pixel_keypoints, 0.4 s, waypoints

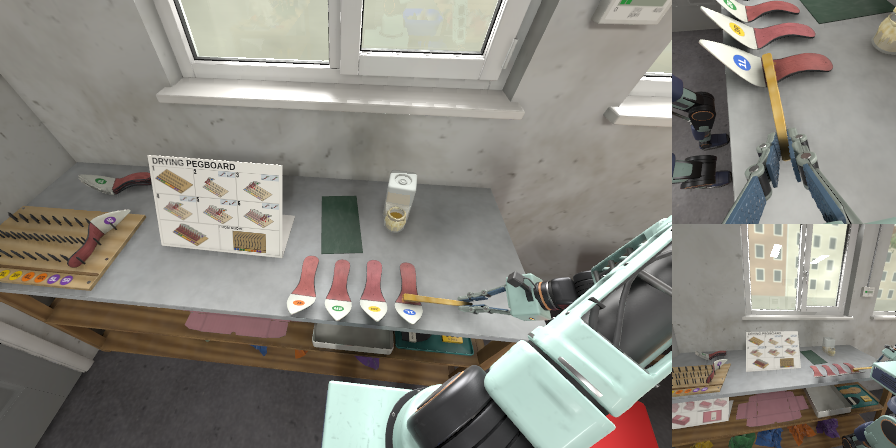R 365 222 764, -58 31 75, 13 -88 46, 13. Base. Head 6 49. Camera 757, 0 -66 -75

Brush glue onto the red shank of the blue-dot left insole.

R663610502619623505618609500 B500500500 E499500
